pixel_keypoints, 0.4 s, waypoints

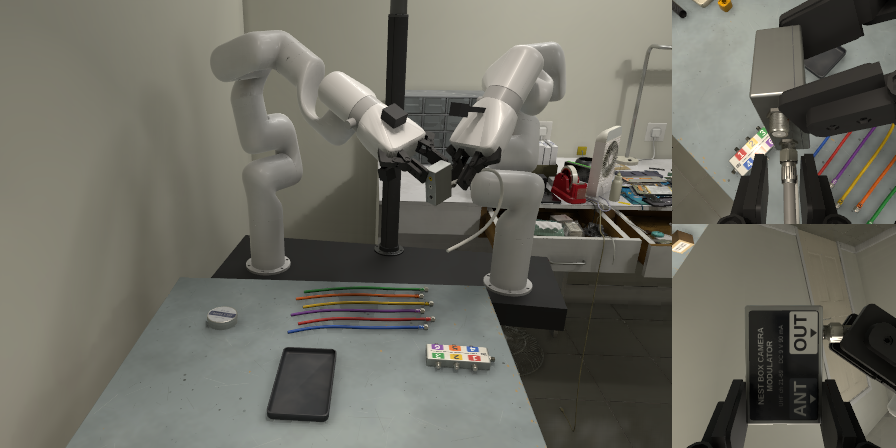R 167 -110 1035, 65 63 -43, 75 -44 49, 44. L 238 -94 1066, -50 85 -14, -62 -24 75, 20. Camera 665, 0 -92 -38

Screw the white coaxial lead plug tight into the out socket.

R545355499579417502598400497 L682378470622418485634443509
